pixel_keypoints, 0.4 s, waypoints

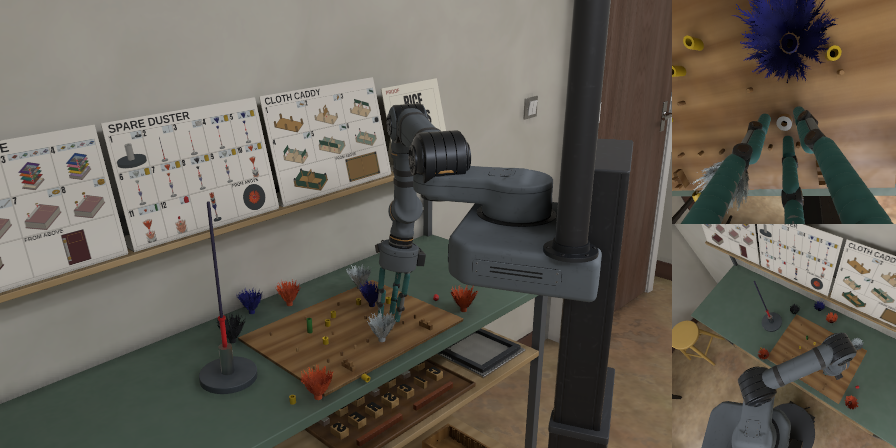R 149 243 1798, -11 95 30, 31 -26 92, 39. Base. Camera 888, -4 -94 -35

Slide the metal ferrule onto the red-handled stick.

R559573501550640501555628501 B500500500
